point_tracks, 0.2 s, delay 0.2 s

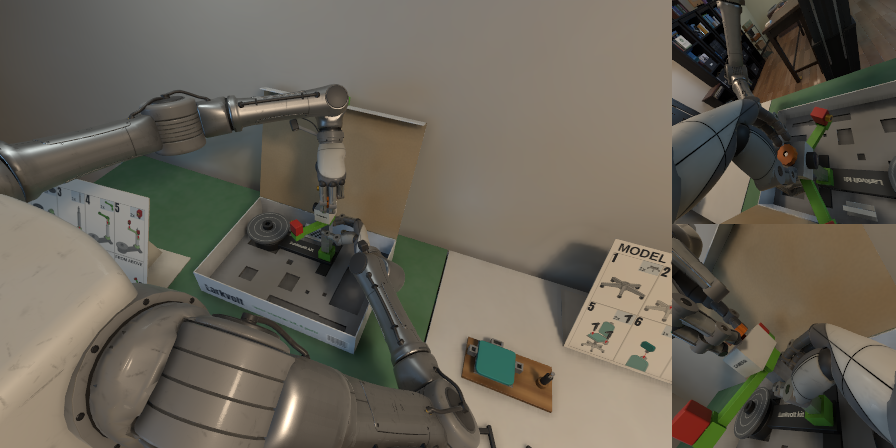R -24 11 977, -89 -14 44, 42 -65 63, 18, tips 16 34 134, 26 68 135, 7 68 135, -11 47 60. L -24 -60 904, -2 70 72, -11 -71 69, 42, tips 14 -21 134, 26 -79 135, 6 -79 135, -11 -44 67. Base. Camera 1678, 2 -70 -72
0: (366.4, 233.5, 0.924)
1: (323.4, 231.4, 0.965)
2: (329.4, 222.4, 0.989)
3: (0.016, 0.034, 0.134)
4: (0.026, 0.068, 0.135)
5: (0.007, 0.068, 0.135)
6: (-0.011, 0.047, 0.060)
10: (325.4, 161.4, 0.818)
11: (324.4, 191.9, 0.926)
12: (326.8, 208.0, 0.883)
13: (0.014, -0.021, 0.134)
14: (0.026, -0.079, 0.135)
15: (0.006, -0.079, 0.135)
16: (-0.011, -0.044, 0.067)
base: (0.000, 0.000, 0.000)

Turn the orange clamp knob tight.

0: (366.6, 233.5, 0.924)
1: (324.8, 229.6, 0.970)
2: (328.5, 224.1, 0.985)
3: (0.012, 0.065, 0.121)
4: (0.024, 0.055, 0.131)
5: (0.006, 0.054, 0.129)
10: (324.7, 161.1, 0.819)
11: (319.0, 193.2, 0.922)
12: (330.8, 206.0, 0.889)
13: (0.015, -0.025, 0.134)
14: (0.026, -0.077, 0.136)
15: (0.006, -0.076, 0.136)
16: (-0.011, -0.043, 0.071)
base: (0.000, 0.000, 0.001)
